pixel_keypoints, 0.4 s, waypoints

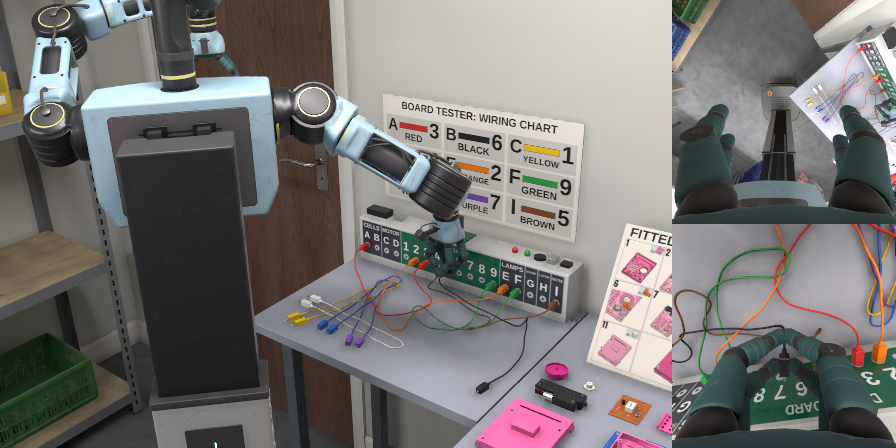R 260 107 1809, 5 91 40, -61 -29 74, 0, tips 19 -4 130, 19 5 132, -19 11 130, -19 -10 130. L -283 -303 1727, 5 91 40, 99 -9 8, 112, tips 19 66 131, 19 -66 131, -19 -66 131, -19 66 131. Base. Camera 936, -5 -91 -40

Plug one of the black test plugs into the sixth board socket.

R609508516612577517605574516t500528480i500457463m500460470r500540470 L369220500404296500346303500 B500500500
